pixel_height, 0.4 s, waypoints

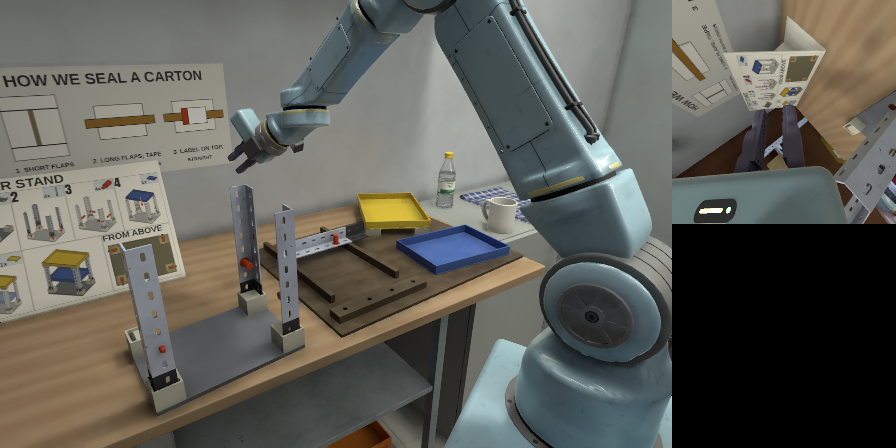R -194 207 820, -72 61 34, 53 79 -29, 18. Base. Camera 480, 0 38 93, 100 1 0

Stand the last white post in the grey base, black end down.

R267175234521534468500 B500500500
